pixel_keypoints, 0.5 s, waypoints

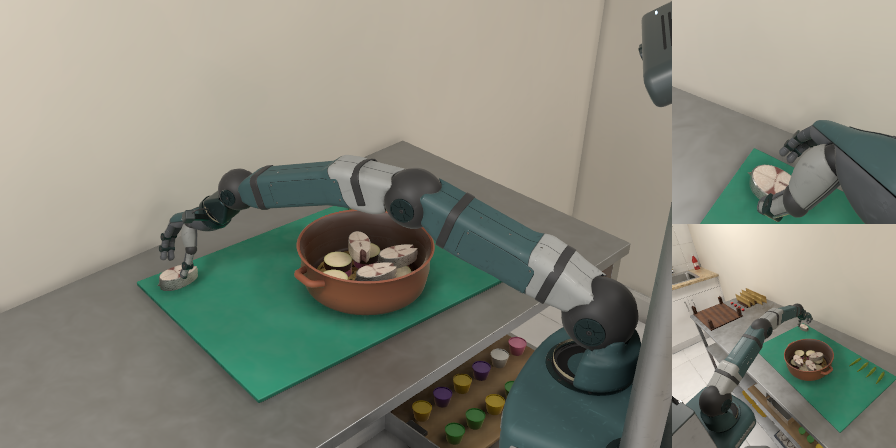R -315 75 1845, -30 91 30, -57 -42 70, 61, tips 15 9 125, 21 85 126, 4 85 125. Base. Camera 1080, 0 -86 -52

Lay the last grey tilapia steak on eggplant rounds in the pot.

R356491508349585511334561506t500507500i500492500m500491500 B500500500
